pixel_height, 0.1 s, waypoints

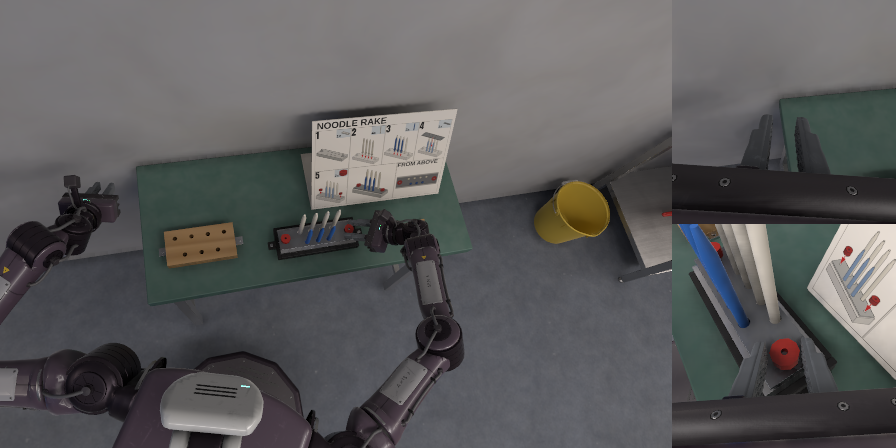R 247 1273 445, -75 62 24, 31 0 95, 32. L -384 1094 454, -1 64 77, 100 0 1, 21. Base. Camera 1334, 15 93 34, 99 -16 0

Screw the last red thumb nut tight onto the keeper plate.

R350228061500500500486 L103187239 B500500500
